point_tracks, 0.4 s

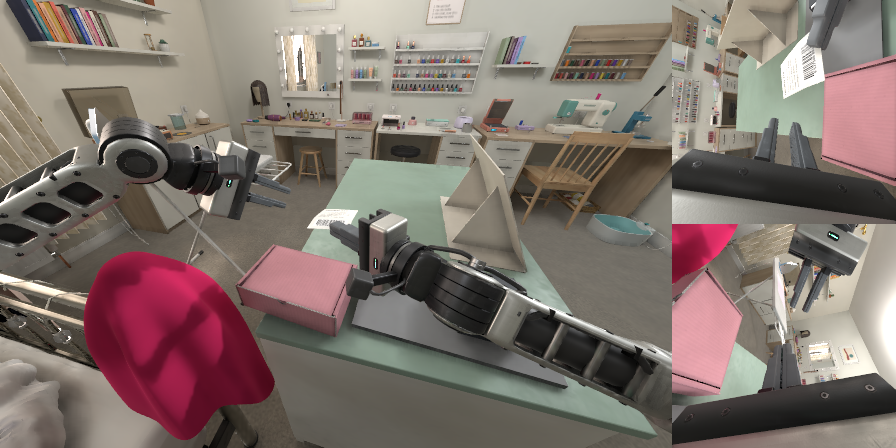R 4 10 389, -64 -33 69, -7 -87 -48, 0. L -105 -52 424, 63 16 76, -33 94 7, 18. Base. Head 16 34. Camera 454, 0 -83 -56
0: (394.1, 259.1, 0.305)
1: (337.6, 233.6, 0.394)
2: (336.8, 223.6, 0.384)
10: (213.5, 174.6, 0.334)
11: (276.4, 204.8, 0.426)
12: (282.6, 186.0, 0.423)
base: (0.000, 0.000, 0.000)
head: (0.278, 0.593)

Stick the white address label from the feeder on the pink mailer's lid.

0: (323.1, 268.2, 0.317)
1: (292.2, 253.1, 0.419)
2: (289.4, 243.4, 0.414)
10: (223.3, 168.7, 0.350)
11: (272.5, 208.5, 0.444)
12: (277.3, 199.6, 0.448)
